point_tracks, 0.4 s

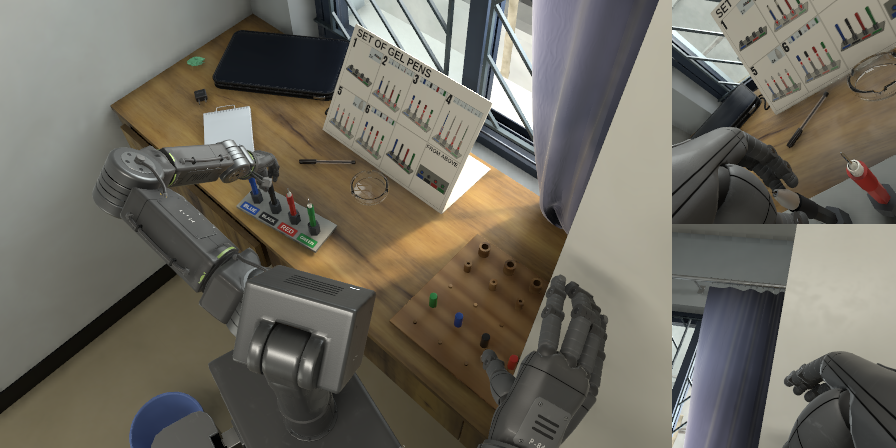R 167 89 564, 13 -50 85, 51 -70 -49, 81, tips 13 -10 103, 18 89 104, 3 90 105, -11 90 102, -24 88 86. L -158 -97 1501, 8 58 81, -39 77 -51, 20, tips 13 -23 104, 20 -56 106, 5 -55 105, -8 -34 55, -18 -33 50. Base. Camera 2165, -8 -57 -82
0: (544.5, 430.6, 0.461)
1: (488.3, 358.4, 0.589)
2: (563.6, 286.8, 0.539)
3: (0.013, -0.010, 0.103)
4: (0.018, 0.089, 0.104)
5: (0.003, 0.090, 0.105)
6: (-0.011, 0.090, 0.102)
7: (-0.024, 0.088, 0.086)
10: (258.8, 146.9, 1.404)
11: (264.0, 187.7, 1.491)
12: (271.5, 175.3, 1.511)
13: (0.013, -0.023, 0.104)
14: (0.020, -0.056, 0.106)
15: (0.005, -0.055, 0.105)
16: (-0.008, -0.034, 0.055)
17: (-0.018, -0.033, 0.050)
base: (0.000, 0.000, 0.000)

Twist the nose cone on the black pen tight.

0: (542.2, 431.5, 0.461)
1: (486.3, 358.9, 0.588)
2: (561.6, 287.4, 0.538)
10: (258.1, 146.5, 1.403)
11: (268.7, 185.3, 1.493)
12: (265.7, 175.7, 1.510)
13: (0.013, -0.028, 0.104)
14: (0.020, -0.050, 0.106)
15: (0.005, -0.051, 0.106)
16: (-0.008, -0.034, 0.056)
17: (-0.018, -0.033, 0.049)
